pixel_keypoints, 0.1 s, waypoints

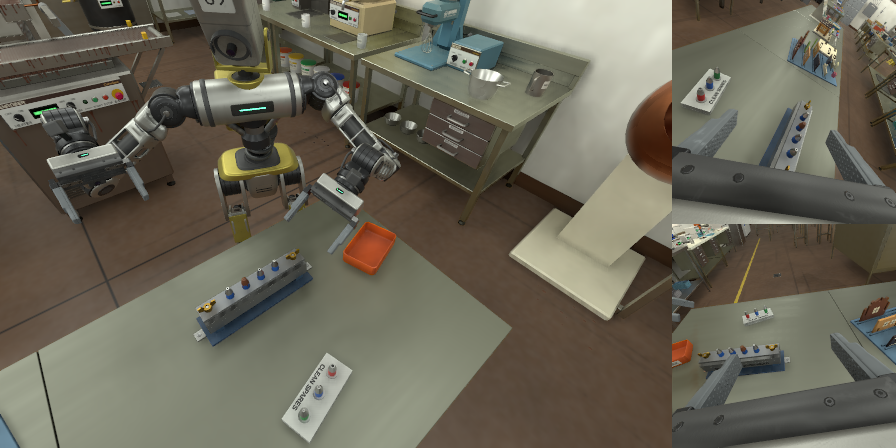R -443 -38 614, 57 81 -15, -73 41 -55, 110. L -55 18 678, -61 78 -14, -79 -58 18, 110. Base. Camera 741, 4 -68 -73

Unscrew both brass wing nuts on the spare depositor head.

R263426532323477531253515536 L498452500452505498490537522 B500500500
